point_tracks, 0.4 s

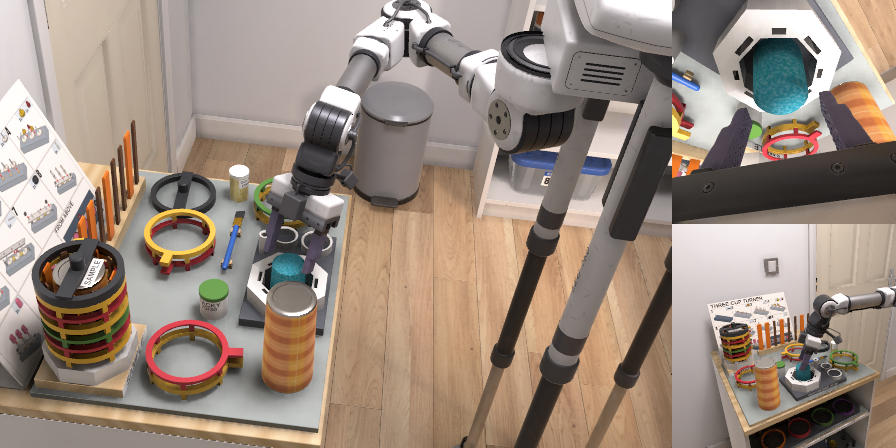R -75 50 1311, -28 88 37, 80 43 -41, 68. Base. Camera 1005, 8 -76 -64
0: (308.5, 187.1, 1.266)
1: (267.4, 241.9, 1.329)
2: (309.9, 266.2, 1.293)
base: (0.000, 0.000, 0.000)

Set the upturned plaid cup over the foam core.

0: (306.0, 179.4, 1.183)
1: (261.0, 232.6, 1.262)
2: (320.2, 265.7, 1.215)
